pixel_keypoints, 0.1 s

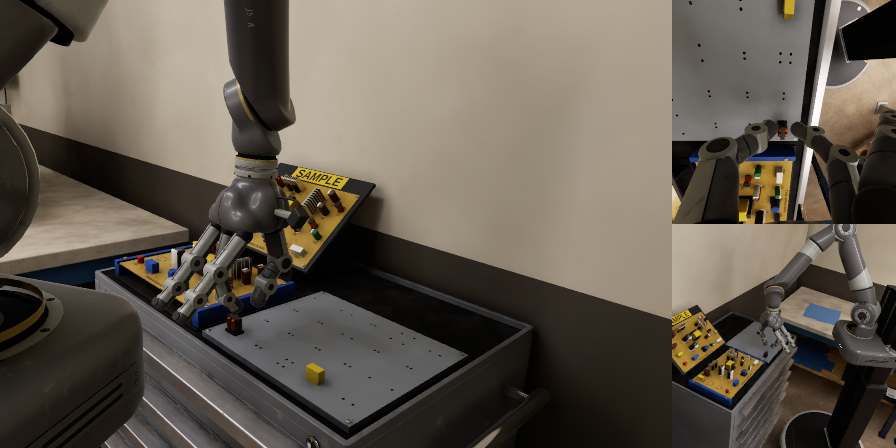R -130 106 774, -10 97 22, -70 9 -71, 17, tips 0 -21 176, 30 122 160, 0 19 178, -30 119 162. Base. Camera 378, 5 -96 -26

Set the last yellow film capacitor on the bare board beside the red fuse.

R443500451444623448426628451t500500500i500503497m500500500r500504496 B500500500
